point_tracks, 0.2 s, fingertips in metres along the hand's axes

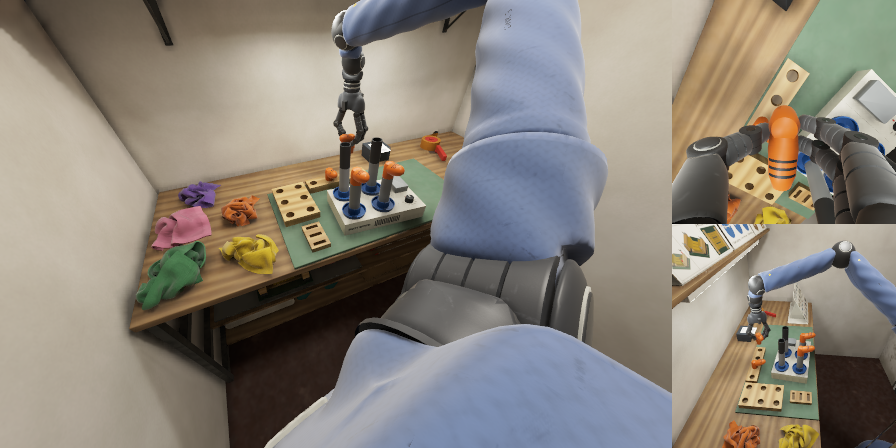R 55 -354 932, -1 71 70, 81 42 -42, 30, tips 0 -26 176, 15 27 178, -15 25 177. Base. Head -46 44. Camera 629, 0 -72 -70
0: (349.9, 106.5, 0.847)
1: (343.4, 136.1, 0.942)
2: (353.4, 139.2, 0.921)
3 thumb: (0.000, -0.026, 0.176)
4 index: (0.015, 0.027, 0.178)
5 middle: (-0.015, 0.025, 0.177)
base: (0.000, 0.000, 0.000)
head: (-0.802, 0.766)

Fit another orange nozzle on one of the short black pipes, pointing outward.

0: (351.7, 99.2, 0.824)
1: (347.8, 130.4, 0.918)
2: (352.9, 133.3, 0.898)
3 thumb: (0.000, -0.008, 0.169)
4 index: (0.015, 0.010, 0.173)
5 middle: (-0.015, 0.013, 0.173)
